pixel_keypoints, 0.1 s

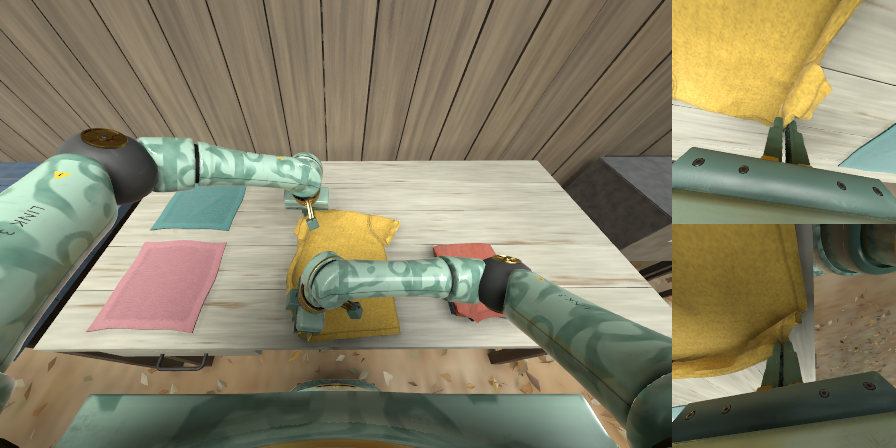R -88 211 518, -38 58 72, 1 78 -62, 2. L -81 -35 669, -7 33 94, -100 -2 -6, 6. Base. Head 0 52. Camera 1380, 0 -61 -79

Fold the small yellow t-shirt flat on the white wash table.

R492610515469630501469640509 L482458506476483505487483507 B500500500
